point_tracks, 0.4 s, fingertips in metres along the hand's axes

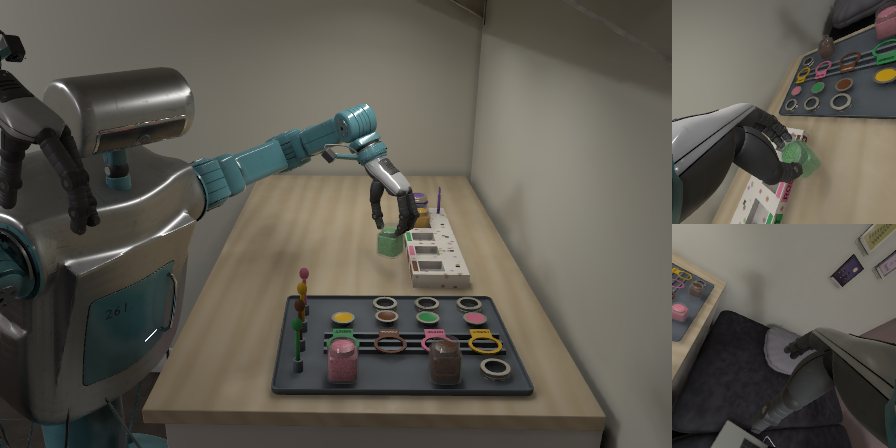R -292 -17 626, 0 93 36, 88 17 -45, 96, tips 15 -12 123, 21 106 124, 4 106 125. L 112 3 1272, 0 94 35, -77 -22 59, 34, tips 15 -22 124, 24 -72 125, 6 -72 125. Base. Camera 566, 0 -93 -36
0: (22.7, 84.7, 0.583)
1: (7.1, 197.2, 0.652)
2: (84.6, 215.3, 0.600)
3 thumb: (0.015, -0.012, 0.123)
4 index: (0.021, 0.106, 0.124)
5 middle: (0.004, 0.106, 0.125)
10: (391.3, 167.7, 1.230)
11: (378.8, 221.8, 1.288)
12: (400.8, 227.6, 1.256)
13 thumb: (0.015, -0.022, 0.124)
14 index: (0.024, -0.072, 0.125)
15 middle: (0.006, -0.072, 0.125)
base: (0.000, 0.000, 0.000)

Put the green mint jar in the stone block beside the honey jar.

0: (22.6, 84.7, 0.583)
1: (7.0, 197.2, 0.652)
2: (84.4, 215.3, 0.600)
10: (407.9, 157.0, 1.281)
11: (396.7, 210.8, 1.330)
12: (414.6, 213.2, 1.316)
13 thumb: (0.016, -0.037, 0.122)
14 index: (0.023, -0.064, 0.123)
15 middle: (0.006, -0.065, 0.123)
